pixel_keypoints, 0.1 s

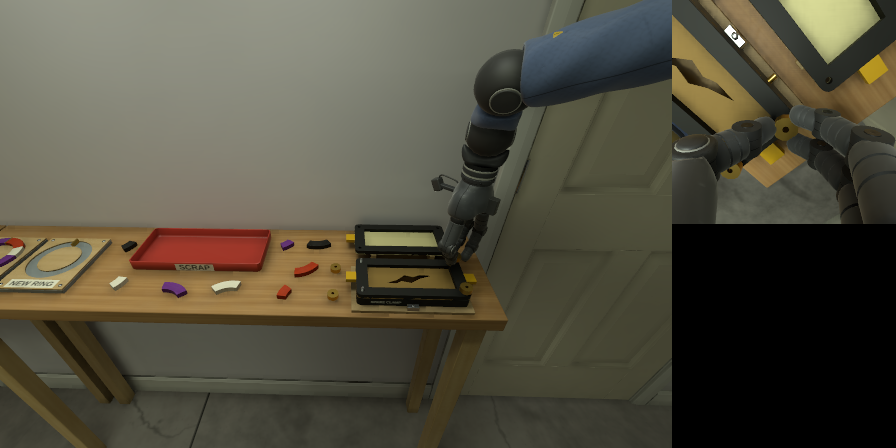R 261 62 704, 0 82 57, 73 -39 56, 11, tips 0 -19 176, 15 15 178, -15 14 178. Base. Head 2 35. Camera 1413, 0 -82 -58

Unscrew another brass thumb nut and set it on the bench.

R634464492618538497622533488t500512495i500491496m500490496 E500500
